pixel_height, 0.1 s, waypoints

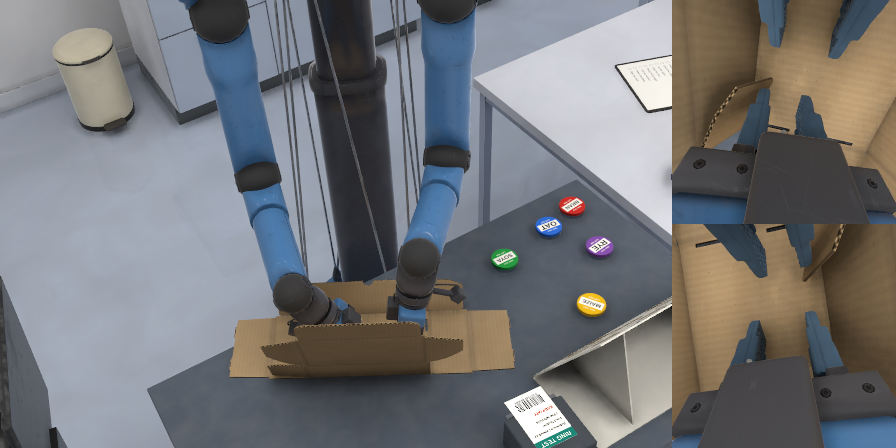R -79 1391 1068, 59 81 -2, -3 -1 -100, 44. L -8 1373 1058, -17 98 -13, 4 14 99, 30. Base. Camera 1412, -7 69 72, 99 11 0

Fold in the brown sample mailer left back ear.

R369351009501500501501 L408342043500500501500 B500500500
